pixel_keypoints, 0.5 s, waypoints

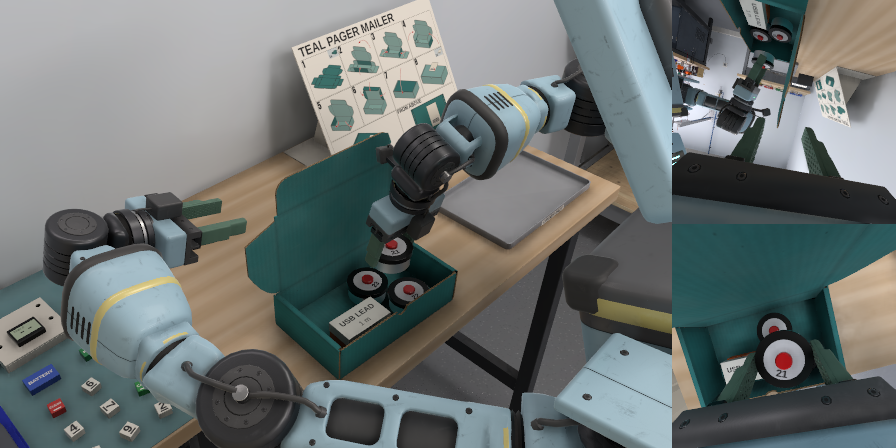R 88 38 1091, -17 63 76, 77 -40 50, 69. L -153 -10 933, 73 -18 65, -65 -46 61, 50. Base. Camera 824, 1 -79 -62

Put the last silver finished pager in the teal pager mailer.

R509500462474590466515555465 L309513500
